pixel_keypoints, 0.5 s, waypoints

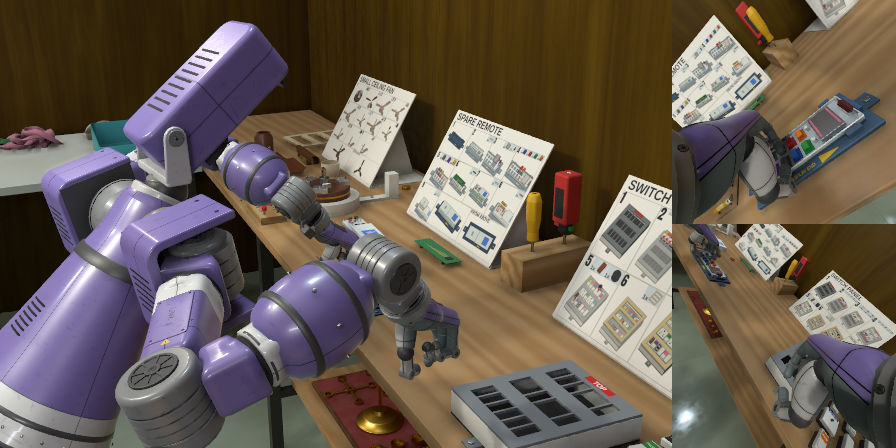R 121 205 1108, 3 94 33, 66 -27 70, 7, tips 18 31 107, 18 63 108, 6 43 74, -10 40 66. L 19 116 1696, 0 90 43, -94 15 -31, 8, tips 18 -30 106, 19 -62 108, 6 -44 65, -10 -42 58. Base. Camera 696, -3 -94 -34

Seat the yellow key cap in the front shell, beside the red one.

R586601500t500499500i501498500m500500499r500500500 L509497498500576497515572499t500500500i500498500m500500502r500501502 B500500500
